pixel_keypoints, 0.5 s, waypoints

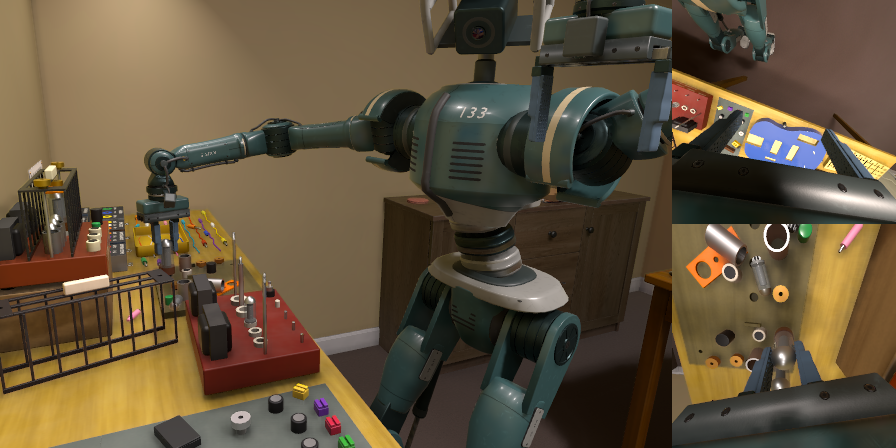R -413 57 1154, -2 97 25, -73 16 -67, 30. L 272 -96 511, -3 97 25, 56 22 -80, 110. Base. Camera 437, 2 -97 -25

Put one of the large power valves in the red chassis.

R354376373361460369353461385 L768187500 B500500500
